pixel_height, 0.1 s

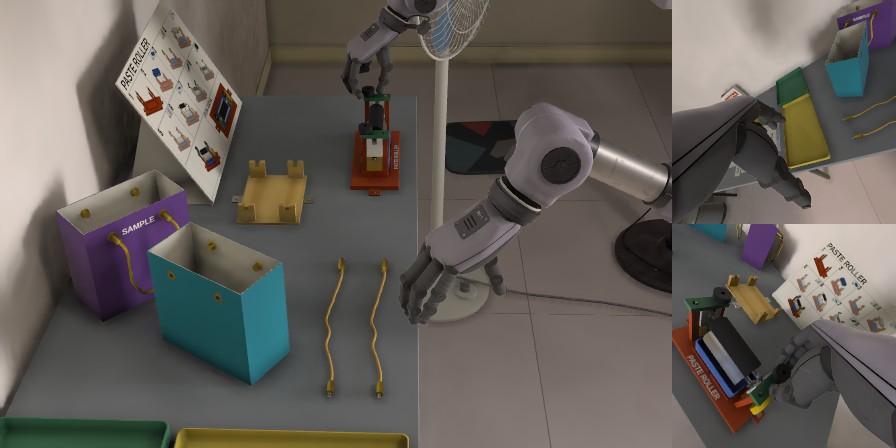R 39 913 1799, 0 100 0, -95 0 -32, 31, tips 15 24 124, 23 70 125, 5 70 125, -11 40 65, -27 38 60. L 122 754 925, 0 100 0, 98 0 19, 96, tips 15 12 123, 26 -105 124, 5 -106 125, -16 -106 122, -40 -102 103. Base. Camera 1041, -2 57 82, 100 3 0

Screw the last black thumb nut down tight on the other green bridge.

R368089128500471500499t500500500i500500500m500500499r500500500l500500500 L454293287 B500500500
